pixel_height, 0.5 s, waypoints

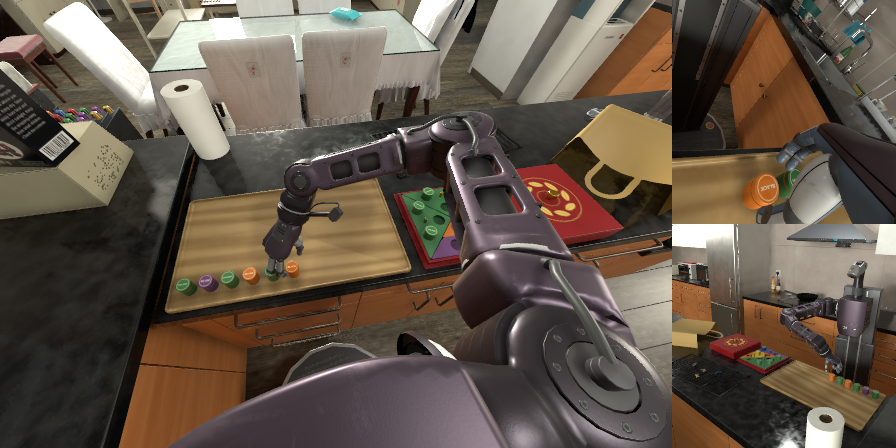R -103 479 224, 1 100 0, -58 0 -82, 46, tips 12 10 105, 20 69 106, 5 69 106, -8 34 55, -18 33 50. Base. Head -19 56. Camera 544, 0 83 56, 100 0 0

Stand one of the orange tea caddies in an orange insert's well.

R290264051500499501490t500505500i500495500m500495500r500500499l500500500 B500500500 E501500
